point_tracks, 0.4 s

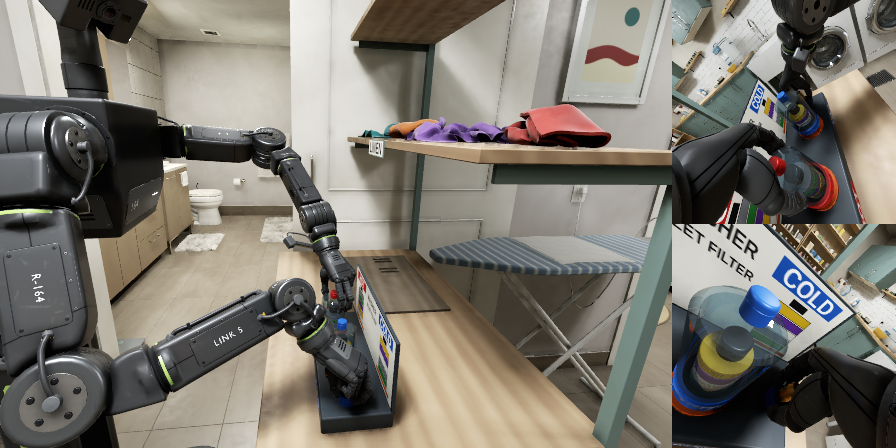R 20 295 563, -2 96 27, 98 8 -20, 20, tips 12 23 104, 20 55 105, 5 55 105, -8 34 48, -18 34 44. L -5 177 734, -2 96 28, -58 -24 78, 50, tips 13 -9 105, 20 -72 106, 5 -71 105, -8 -33 49, -18 -33 44. Base. Camera 493, 2 -96 -27
0: (348.5, 332.4, 0.530)
1: (335.3, 390.3, 0.567)
2: (357.8, 394.5, 0.559)
3: (0.012, 0.023, 0.104)
4: (0.020, 0.055, 0.105)
5: (0.005, 0.055, 0.105)
6: (-0.008, 0.034, 0.048)
7: (-0.018, 0.034, 0.044)
10: (334.2, 251.6, 0.701)
11: (324.4, 294.8, 0.762)
12: (342.2, 308.0, 0.707)
13: (0.013, -0.009, 0.105)
14: (0.020, -0.072, 0.106)
15: (0.005, -0.071, 0.105)
16: (-0.008, -0.033, 0.049)
17: (-0.018, -0.033, 0.044)
base: (0.000, 0.000, 0.000)

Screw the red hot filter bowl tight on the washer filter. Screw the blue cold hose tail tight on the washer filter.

0: (348.1, 331.6, 0.532)
1: (339.2, 389.4, 0.569)
2: (352.3, 394.4, 0.558)
3: (0.016, 0.045, 0.096)
4: (0.019, 0.047, 0.102)
5: (0.005, 0.047, 0.101)
7: (-0.018, 0.035, 0.042)
10: (334.7, 251.4, 0.702)
11: (328.9, 295.6, 0.759)
12: (338.2, 307.0, 0.710)
13: (0.014, -0.034, 0.100)
14: (0.019, -0.060, 0.105)
15: (0.005, -0.057, 0.103)
16: (-0.008, -0.034, 0.047)
17: (-0.018, -0.034, 0.043)
